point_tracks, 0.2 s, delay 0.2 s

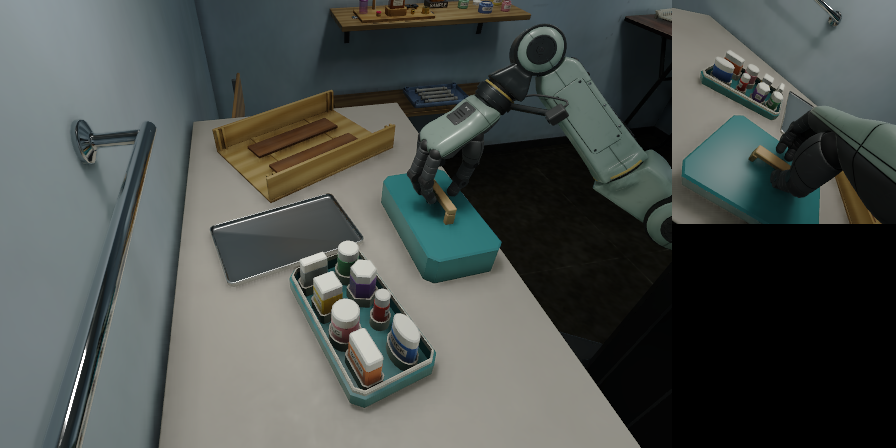R 193 -62 737, 0 74 67, -97 17 -19, 27, tips 19 34 149, 30 81 150, 8 79 150, -13 48 80. Base. Camera 553, 0 -74 -67
0: (454.2, 130.0, 0.657)
1: (452.6, 187.0, 0.742)
2: (429.2, 190.9, 0.733)
3: (0.019, 0.034, 0.149)
4: (0.030, 0.081, 0.150)
5: (0.008, 0.079, 0.150)
6: (-0.013, 0.048, 0.080)
base: (0.000, 0.000, 0.000)

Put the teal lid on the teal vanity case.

0: (453.3, 134.3, 0.662)
1: (448.4, 190.9, 0.745)
2: (432.0, 193.7, 0.739)
3: (0.019, 0.041, 0.149)
4: (0.030, 0.075, 0.150)
5: (0.008, 0.069, 0.150)
